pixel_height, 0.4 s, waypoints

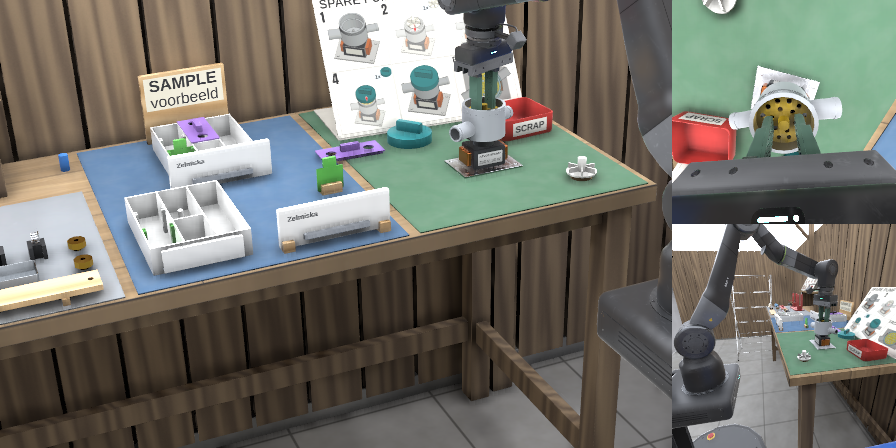R 243 726 1965, 0 100 0, -77 0 -64, 26. Base. Camera 850, -2 44 90, 100 5 0

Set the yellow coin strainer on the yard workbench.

R483101128500500500474 B500500500
